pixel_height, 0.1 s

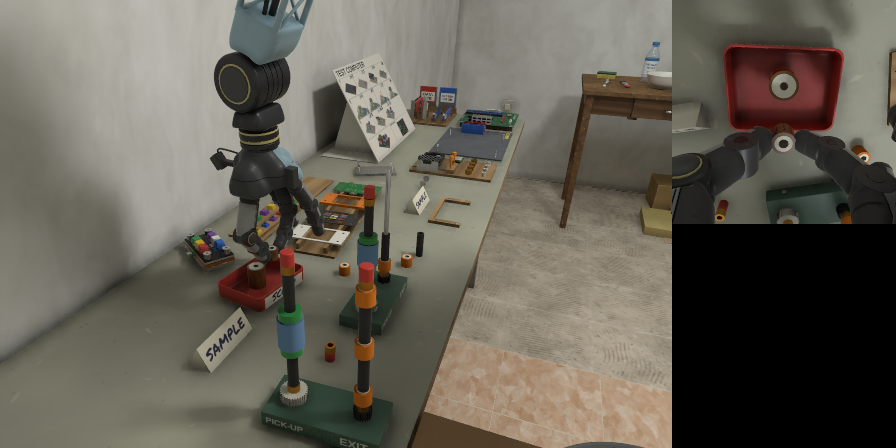R -110 401 749, 3 100 5, 55 -6 84, 16, tips 0 -21 175, 30 97 176, 0 18 178, -30 95 177. Camera 499, 0 43 90, 100 0 0

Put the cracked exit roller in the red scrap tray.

R269255077500499501485t500508497i500500500m500485494r500500499
